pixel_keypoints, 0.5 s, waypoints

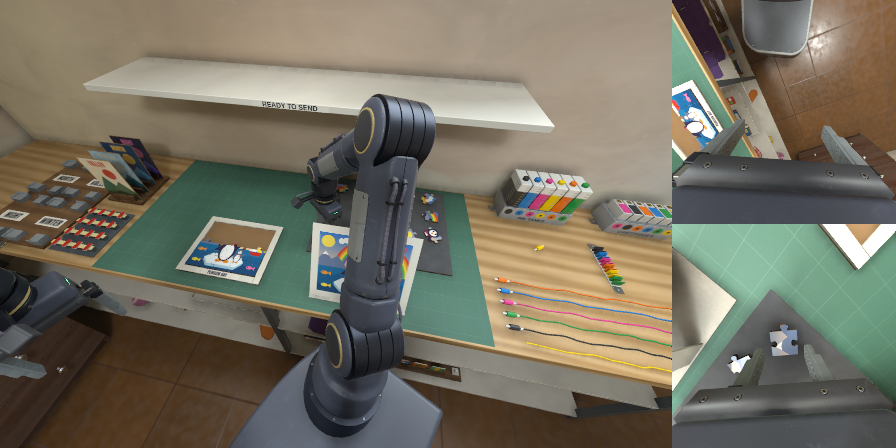R -32 5 809, 0 66 75, -57 -62 54, 56. L -425 188 412, 0 66 75, -60 60 -53, 110. Base. Head -53 49. Camera 674, 0 -66 -75

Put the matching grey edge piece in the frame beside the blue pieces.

R488474538496523535483501533 L174623500196720500286622500 B500500500
